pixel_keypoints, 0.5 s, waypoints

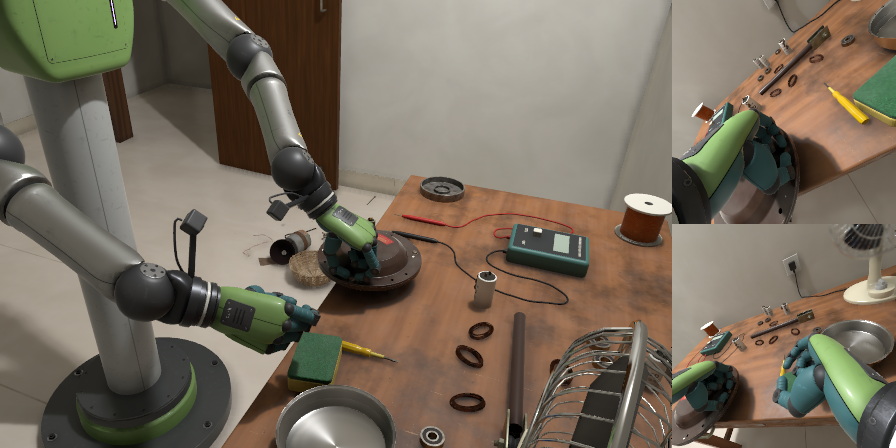R -49 122 784, 52 11 84, 80 28 -53, 5, tips 18 33 107, 18 61 108, 6 44 74, -10 40 66, -22 39 59. L 33 98 943, 7 88 47, -93 -12 35, 2, tips 17 -32 106, 19 -56 108, 7 -43 70, -9 -40 62, -21 -39 56. Camera 1318, 1 -87 -50

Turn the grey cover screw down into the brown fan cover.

R412626500458617501473628498t500499500i500500500m500500500r500500500l500500500 L512494498512583498521582505t501492497i500506497m500500502r499500502l500500503
